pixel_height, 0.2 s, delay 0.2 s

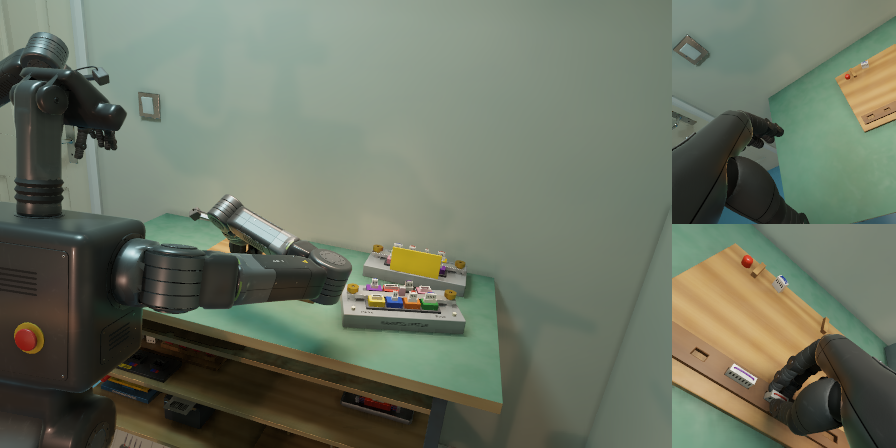R -213 561 1131, 0 100 0, 31 0 95, 2, tips 15 38 124, 24 55 126, 6 55 125, -10 40 63, -21 39 56. L -531 238 1028, 0 100 0, -14 0 -99, 96, tips 15 12 123, 21 -106 124, 4 -106 125, -13 -107 122, -28 -104 102. Base. Camera 598, 3 34 94, 100 -9 0

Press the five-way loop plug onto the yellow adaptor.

R241265044500500500498t502523491i497487495m499491495r500500495l500501496 L095148361500500500500 B500500500
